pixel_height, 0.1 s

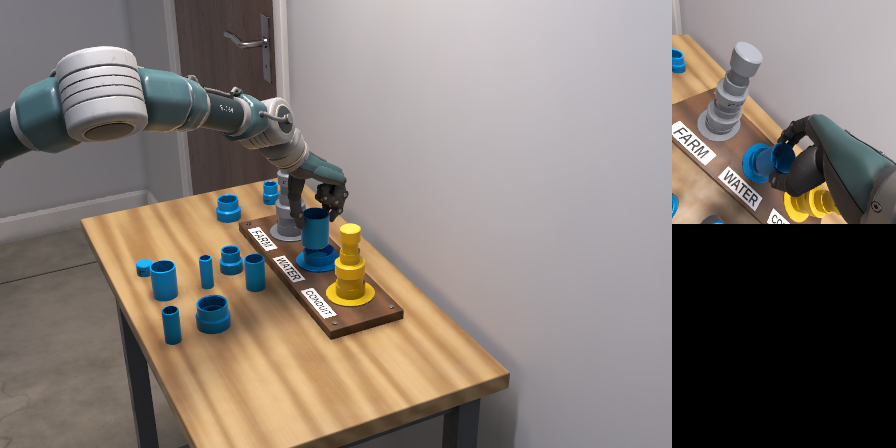R -43 686 1323, -2 100 -1, 79 2 62, 41, tips 15 18 124, 24 74 125, 6 75 126, -10 43 56, -22 42 51. Base. Camera 796, -1 47 88, 100 1 0

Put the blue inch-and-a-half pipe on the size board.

R315213111501500499485t501513498i499494499m500494499r500500500l501500501 B500500500
